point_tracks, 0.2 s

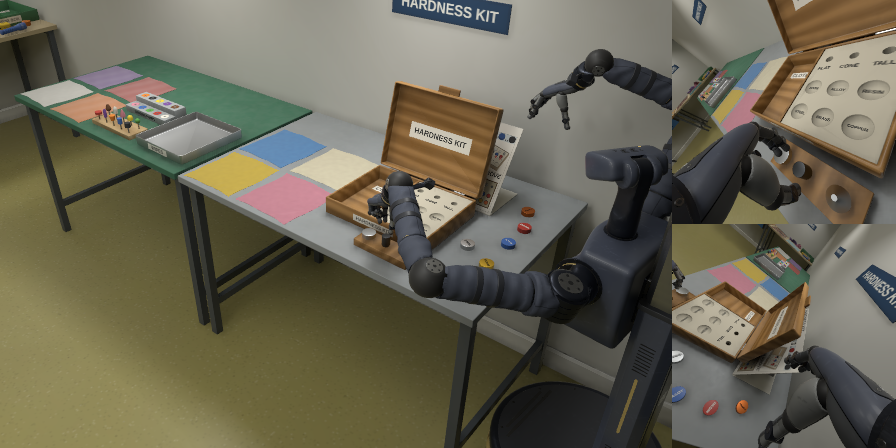R 633 -309 1855, 1 84 55, -69 -39 61, 96, tips 15 -12 123, 21 106 124, 4 106 125, -13 107 122, -28 104 102. L 151 2 1857, 1 84 55, 32 52 -79, 48, tips 15 -15 124, 24 -78 126, 6 -79 125, -10 -41 66, -21 -39 59. Base. Camera 1123, -1 -84 -55
0: (555.3, 80.3, 1.789)
1: (565.9, 124.8, 1.819)
2: (530.7, 113.7, 1.890)
3: (0.015, -0.012, 0.123)
4: (0.021, 0.106, 0.124)
5: (0.004, 0.106, 0.125)
6: (-0.013, 0.107, 0.122)
7: (-0.028, 0.104, 0.102)
10: (387.2, 188.5, 1.791)
11: (390.2, 229.5, 1.830)
12: (381.3, 217.7, 1.884)
13: (0.015, -0.015, 0.124)
14: (0.024, -0.078, 0.126)
15: (0.006, -0.079, 0.125)
16: (-0.010, -0.041, 0.066)
17: (-0.021, -0.039, 0.059)
base: (0.000, 0.000, 0.000)

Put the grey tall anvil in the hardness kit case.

0: (555.3, 80.3, 1.789)
1: (565.8, 124.8, 1.820)
2: (530.6, 113.7, 1.890)
10: (387.0, 192.0, 1.797)
11: (390.1, 232.8, 1.836)
12: (381.2, 220.8, 1.890)
13: (0.015, -0.016, 0.124)
15: (0.007, -0.078, 0.125)
16: (-0.010, -0.040, 0.066)
17: (-0.021, -0.039, 0.060)
